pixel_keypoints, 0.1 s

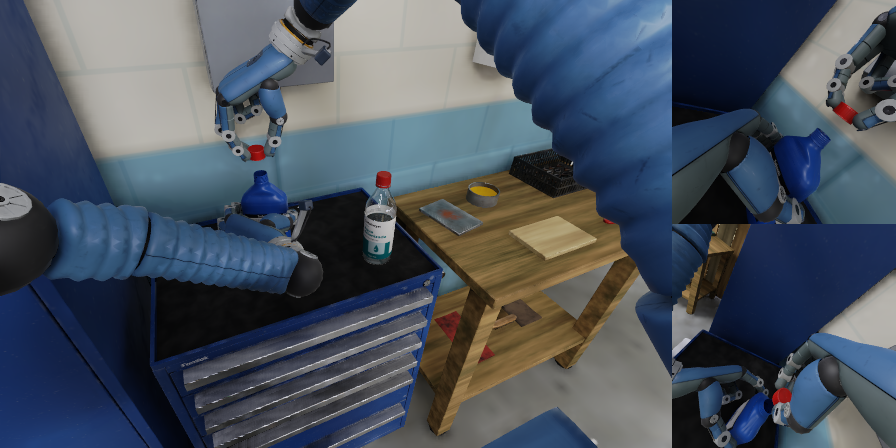R -185 -176 782, -4 73 68, -99 7 -13, 28, tips 27 45 198, 41 98 199, 11 101 200, -19 69 90. L -184 -26 890, 8 -31 95, 100 5 -6, 108, tips 27 -8 198, 41 -142 200, 11 -141 200, -19 -69 90. Camera 1563, 0 -81 -58

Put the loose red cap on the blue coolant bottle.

R415332495429400507413401509t502521495i499491497m499488496r500500500 L415504499450484499408482498t503478500i500509500m500512499r500500500
